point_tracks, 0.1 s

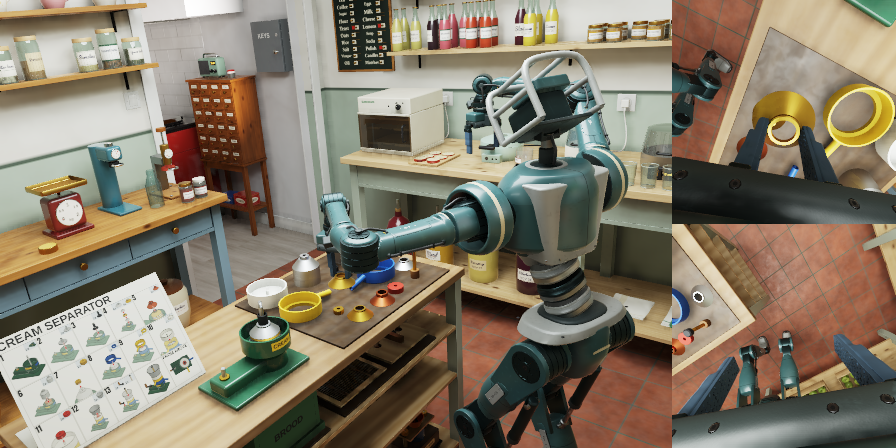R 498 -261 1924, 10 93 35, 87 -25 43, 110. L 13 139 1628, 10 93 36, -88 -9 48, 36. Base. Camera 870, -10 -93 -35
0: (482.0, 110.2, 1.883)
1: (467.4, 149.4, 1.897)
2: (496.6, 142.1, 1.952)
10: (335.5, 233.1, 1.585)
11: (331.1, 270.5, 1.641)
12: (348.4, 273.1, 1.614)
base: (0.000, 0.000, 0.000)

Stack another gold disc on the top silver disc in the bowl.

0: (482.0, 110.1, 1.883)
1: (467.4, 149.4, 1.897)
2: (496.6, 142.1, 1.952)
10: (321.5, 229.6, 1.547)
11: (318.7, 268.2, 1.602)
12: (333.5, 270.4, 1.579)
